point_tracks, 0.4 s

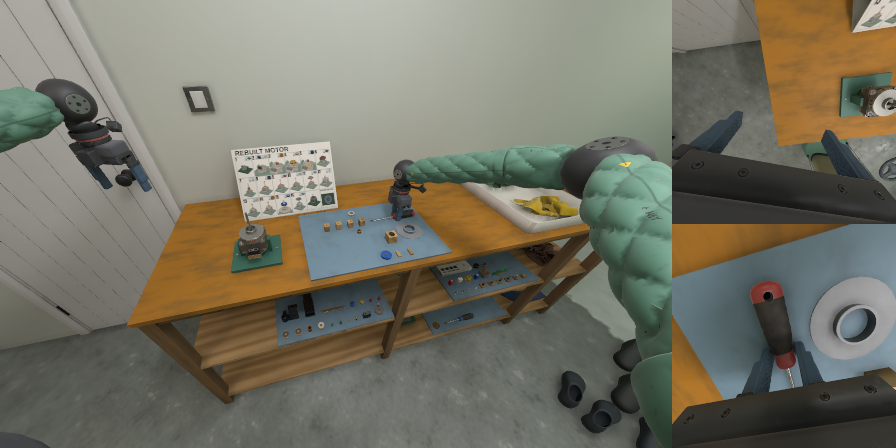R 262 -37 979, 0 78 63, 23 61 -76, 32. L -586 -108 626, 0 76 65, 99 7 -8, 110. Camera 1460, 0 -78 -63
0: (400.1, 190.7, 0.903)
1: (392.5, 211.2, 0.998)
2: (397.7, 218.1, 0.959)
10: (95.4, 141.4, 0.548)
11: (146.7, 185.6, 0.621)
12: (103.8, 183.0, 0.631)

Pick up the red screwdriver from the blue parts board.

0: (394.2, 180.7, 0.861)
1: (390.6, 204.0, 0.950)
2: (392.2, 208.8, 0.923)
10: (133.1, 139.7, 0.537)
11: (176.4, 181.9, 0.618)
12: (152.9, 177.5, 0.637)
